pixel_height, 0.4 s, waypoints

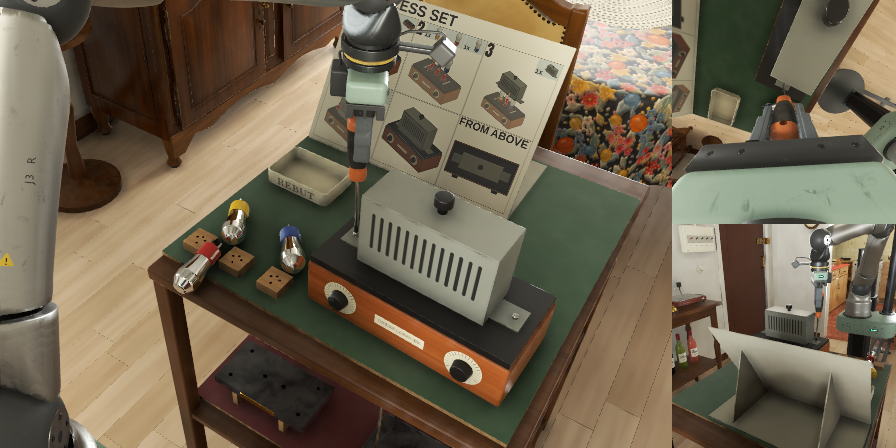R 54 529 751, 0 100 0, -8 0 -100, 31. Camera 794, 2 67 75, 100 -3 0

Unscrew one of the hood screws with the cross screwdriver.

R362137273500554500490
